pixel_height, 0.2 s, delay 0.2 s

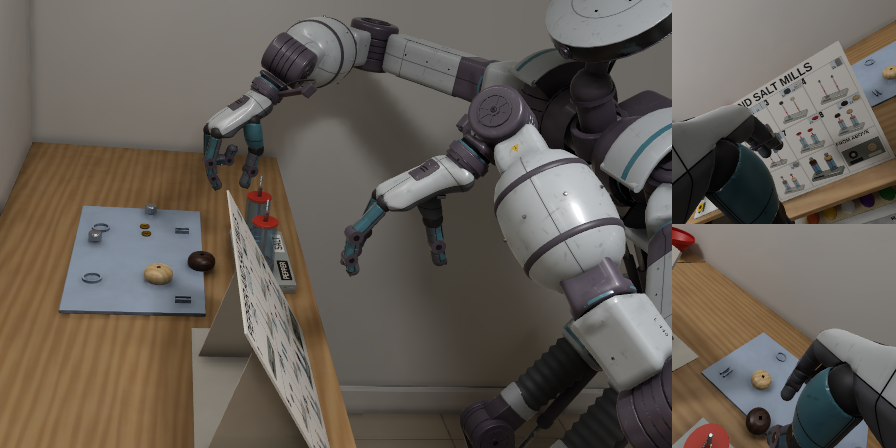R -118 623 1502, 5 99 -12, -90 0 -44, 19, tips 21 30 153, 22 86 154, 9 54 90. L 163 558 1125, 0 100 0, 95 0 31, 119, tips 22 14 152, 30 -130 154, 6 -130 154. Base. Camera 809, 6 42 91, 99 -13 0

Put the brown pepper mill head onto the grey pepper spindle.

R225184174500492500510t500492500i499508500m500500502 L395256252 B500500500
